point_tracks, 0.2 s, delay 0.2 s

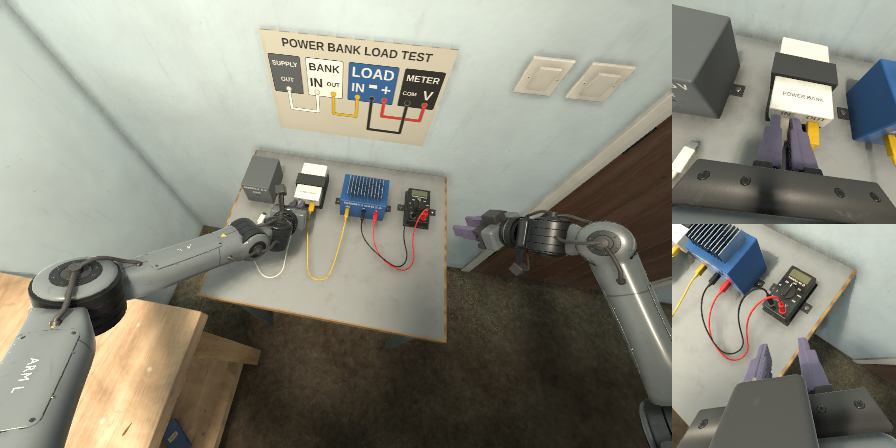R 334 6 740, -36 -9 93, 82 -50 27, 36. L -115 -57 877, 14 -39 91, 98 16 -9, 12. Base. Head 0 62. Camera 808, 0 -47 -88
0: (506.4, 230.5, 0.628)
1: (456.2, 230.7, 0.732)
2: (471.3, 219.9, 0.747)
10: (285.9, 219.1, 0.768)
11: (302.7, 205.2, 0.876)
12: (292.6, 203.6, 0.879)
base: (0.000, 0.000, 0.000)
head: (0.002, 1.084)

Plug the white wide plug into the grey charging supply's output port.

0: (506.4, 230.3, 0.628)
1: (456.2, 230.6, 0.732)
2: (471.3, 219.8, 0.747)
10: (282.2, 218.9, 0.747)
11: (301.8, 205.0, 0.855)
12: (288.0, 202.7, 0.858)
